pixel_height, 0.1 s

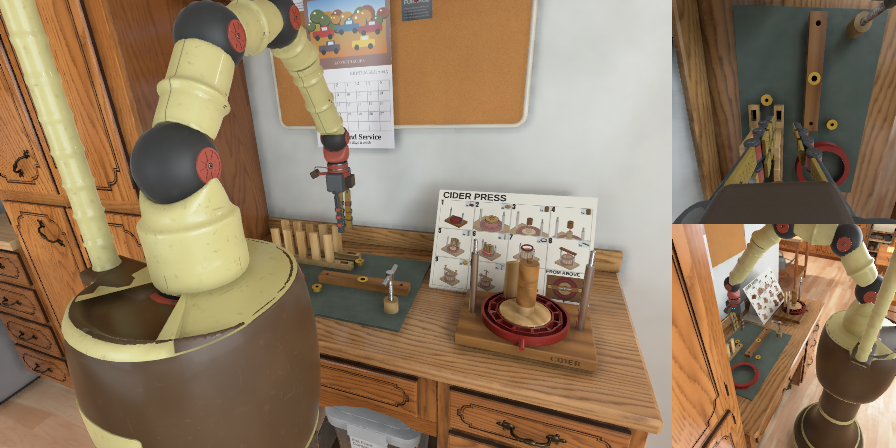R -24 521 1214, 0 100 -1, -35 -1 -93, 28. Base. Camera 699, -4 39 92, 100 9 0

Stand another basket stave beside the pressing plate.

R331222174500504501500 B500500500
